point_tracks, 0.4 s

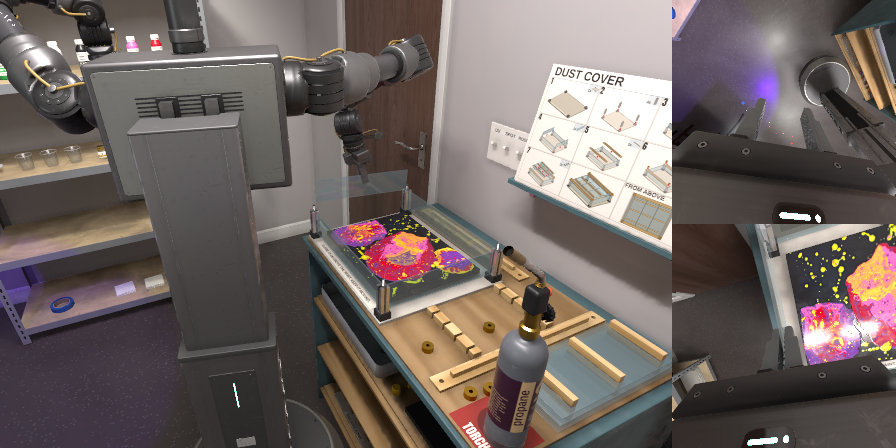R 96 -153 1450, 28 79 55, 40 43 -81, 4. L -642 -336 1250, 3 88 48, 88 20 -43, 50. Base. Camera 1588, -3 -88 -48
0: (354.5, 146.7, 1.384)
1: (361.8, 176.8, 1.460)
2: (365.0, 179.2, 1.440)
10: (103.6, 64.9, 1.193)
11: (123.6, 109.2, 1.235)
12: (107.8, 107.2, 1.265)
base: (0.000, 0.000, 0.000)

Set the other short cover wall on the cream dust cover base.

0: (353.6, 150.8, 1.389)
1: (362.2, 180.2, 1.464)
2: (364.9, 182.3, 1.448)
10: (103.5, 64.9, 1.192)
11: (123.5, 109.2, 1.235)
12: (107.6, 107.1, 1.264)
